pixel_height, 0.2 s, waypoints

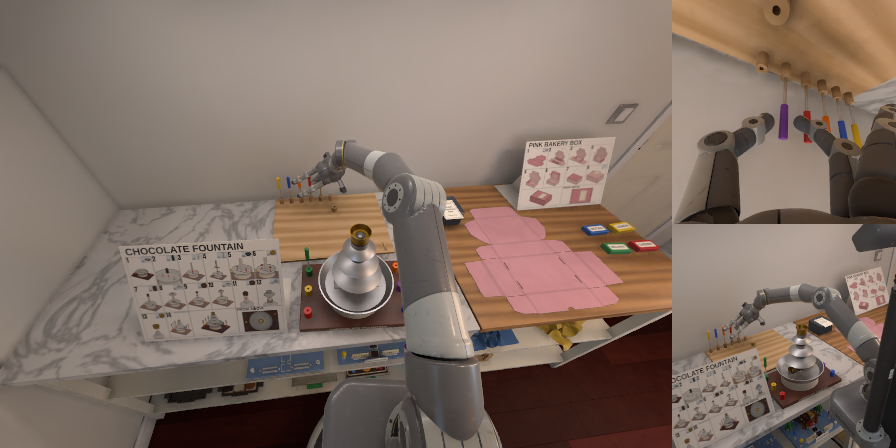R -60 643 902, -34 77 54, -85 0 -53, 26, tips 0 -25 176, 30 122 159, 0 23 178, -30 122 160. Base. Camera 782, 0 71 70, 100 0 0

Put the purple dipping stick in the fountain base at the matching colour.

R320180129500500500501t500500500i500504497m500501500r500503497
